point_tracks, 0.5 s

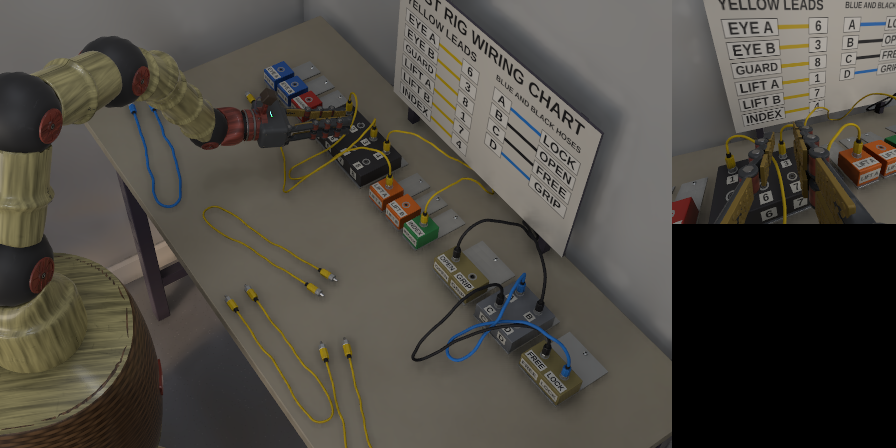R 6 -217 1943, 94 -10 33, 28 77 -57, 25. Base. Camera 1502, 1 -63 -78
0: (282.4, 121.9, 1.904)
1: (334.7, 110.6, 1.956)
2: (340.9, 125.9, 1.930)
base: (0.000, 0.000, 0.000)

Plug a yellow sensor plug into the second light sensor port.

0: (259.3, 65.7, 1.865)
1: (313.6, 80.6, 1.923)
2: (309.2, 101.2, 1.897)
